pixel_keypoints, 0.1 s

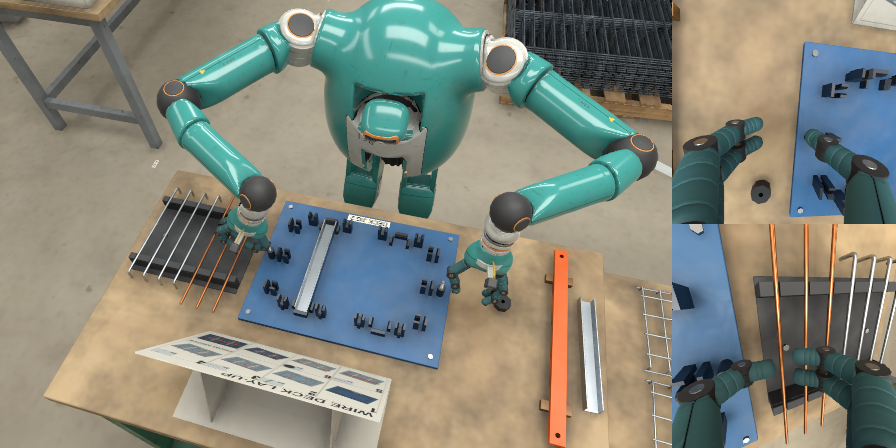R -227 48 1171, -31 46 83, -91 -39 -13, 16, tips 0 -17 129, 12 16 130, -12 16 130. L 287 143 1043, -10 70 71, -97 -23 10, 46, tips 0 32 145, 12 -31 147, -12 -31 147. Base. Camera 1045, -4 -57 -82

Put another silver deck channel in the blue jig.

R412494500410532500398526500t500500500i500500500m500500500 L681560483646607487673617488t500500500i500500500m500499500
